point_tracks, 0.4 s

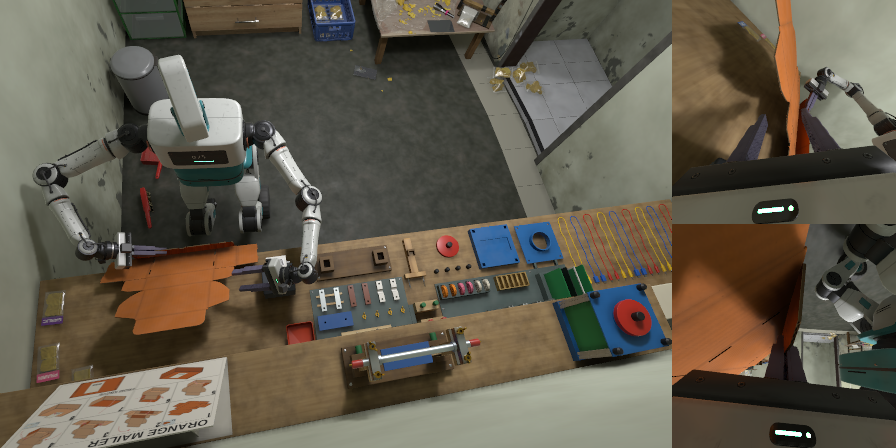R -680 109 1571, 75 7 66, -17 -94 29, 3. L -347 203 1439, -96 13 24, -23 -84 -50, 64. Base. Camera 2326, 10 -38 -92
0: (128.5, 249.9, 1.492)
1: (162.0, 253.4, 1.567)
2: (161.7, 247.9, 1.574)
10: (269.4, 276.3, 1.410)
11: (234.4, 270.4, 1.418)
12: (242.6, 288.3, 1.460)
base: (0.000, 0.000, 0.000)

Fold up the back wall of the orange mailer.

0: (128.7, 250.5, 1.493)
1: (162.2, 253.5, 1.568)
2: (162.0, 248.6, 1.574)
10: (258.8, 276.5, 1.420)
11: (225.6, 273.4, 1.434)
12: (230.4, 284.5, 1.459)
